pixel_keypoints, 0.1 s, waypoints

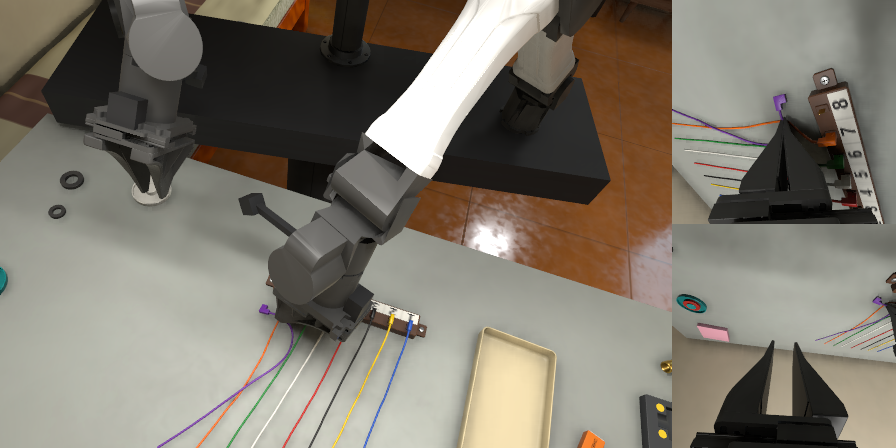R -213 -45 564, -27 90 34, 95 30 -3, 20. L -72 117 622, -30 73 62, 51 -43 75, 0. Camera 601, 11 -55 -83

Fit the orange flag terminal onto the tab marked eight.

R335290501304434501335449501 L468537501449627500440640500
